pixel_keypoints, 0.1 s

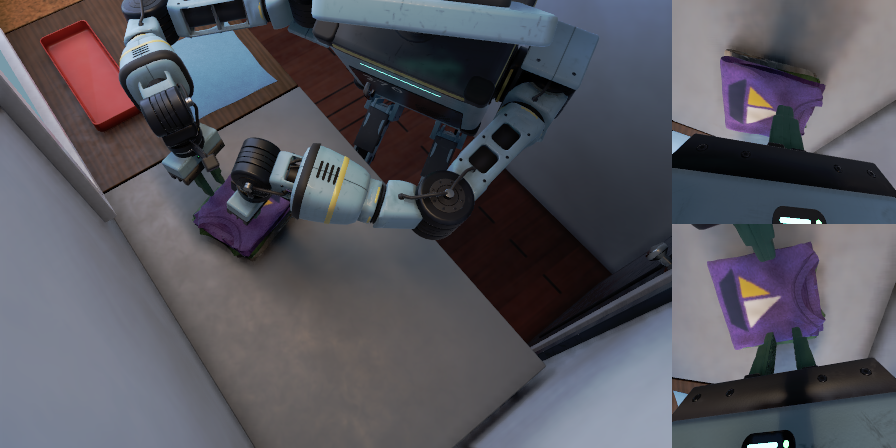R -253 -82 1047, 18 54 82, -55 75 -37, 24. L -165 -26 1025, -17 33 93, -55 75 -37, 0. Base. Camera 1827, 2 -43 -90

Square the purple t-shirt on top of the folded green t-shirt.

R358375505389421505373447503 L423436506414485499428459510 B500500500
